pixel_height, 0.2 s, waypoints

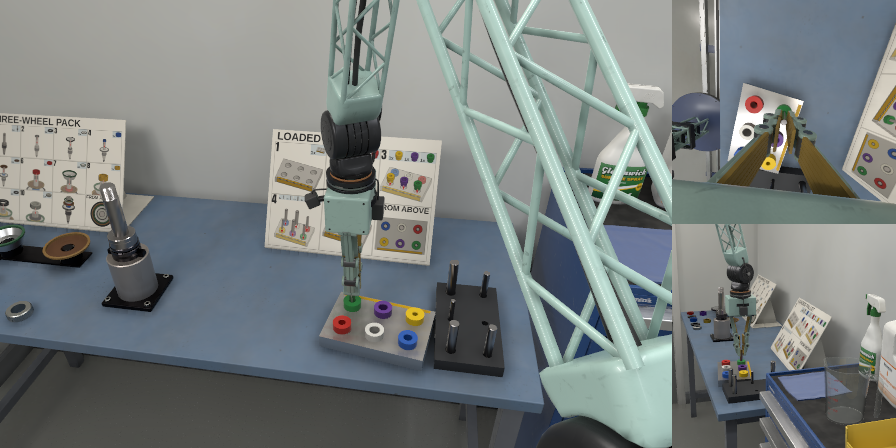R 19 719 837, 1 100 0, 17 0 99, 10. Base. Camera 816, -1 56 83, 100 2 0

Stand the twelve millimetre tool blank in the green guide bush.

R351283092500500500490 B500500500
